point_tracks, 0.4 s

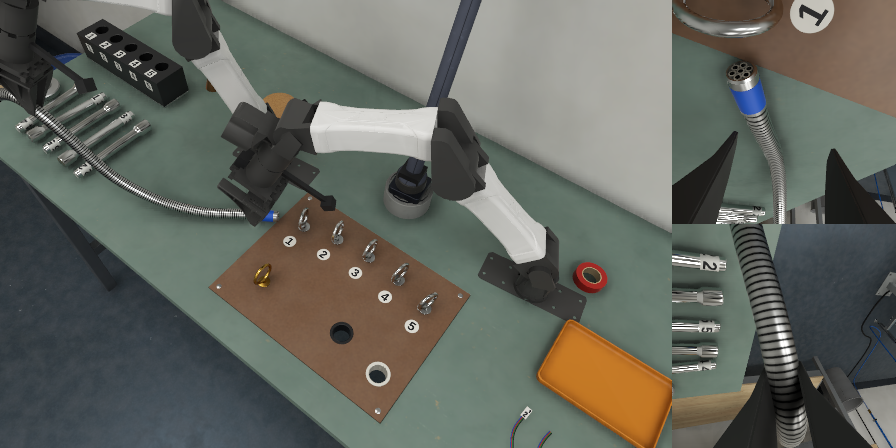R -536 -209 915, -46 60 65, -17 66 -73, 19. L -143 -26 995, -48 42 77, -36 70 -61, 62. Camera 1695, 2 -57 -82
0: (40.7, 50.6, 0.837)
1: (41.0, 100.4, 0.930)
2: (27.8, 111.2, 0.901)
10: (286.8, 179.4, 0.903)
11: (251.5, 224.4, 0.970)
12: (270.5, 195.4, 1.020)

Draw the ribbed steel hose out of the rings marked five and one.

0: (40.6, 50.7, 0.837)
1: (39.2, 101.8, 0.926)
2: (29.5, 109.8, 0.905)
10: (286.8, 179.5, 0.903)
11: (251.6, 224.5, 0.970)
12: (270.5, 195.5, 1.020)
